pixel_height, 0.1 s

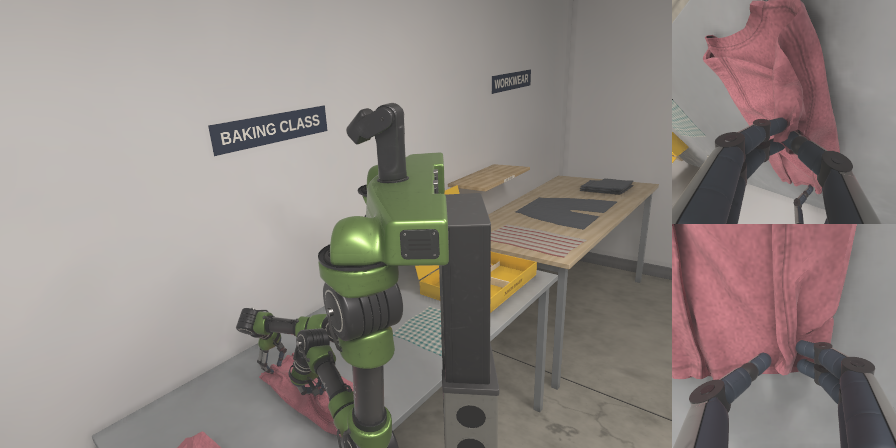R -336 1008 1404, -1 100 0, -71 -1 -71, 27, tips 0 -23 145, 12 21 147, -12 21 147. L -156 932 1160, 21 88 43, -90 34 -27, 0, tips 0 3 146, 12 -5 147, -12 -4 146. Base. Camera 1040, -3 32 95, 99 10 0

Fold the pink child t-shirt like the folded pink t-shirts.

R276363031500500500499t500500500i500500500m500500500 L316388108500500500501t500476485i500517491m500519491 B500500500
